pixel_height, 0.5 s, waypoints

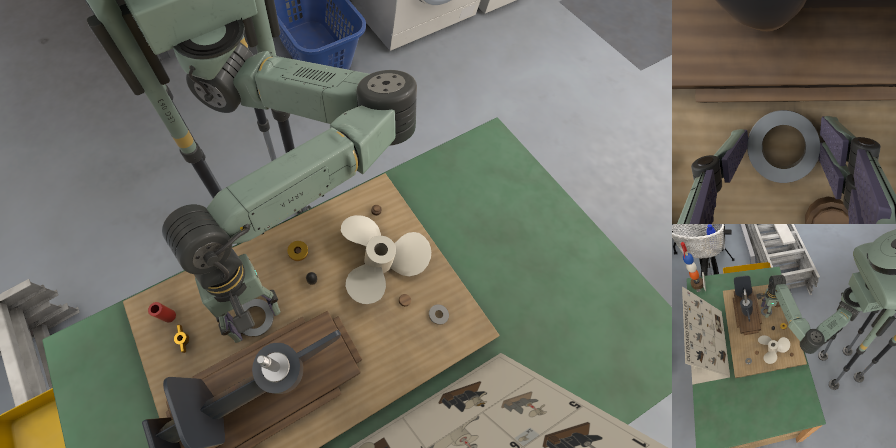R -160 698 137, 11 97 -22, -89 0 -46, 66. Base. Camera 736, -2 91 42, 100 2 0

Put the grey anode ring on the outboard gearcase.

R243300221501501500495 B500500500
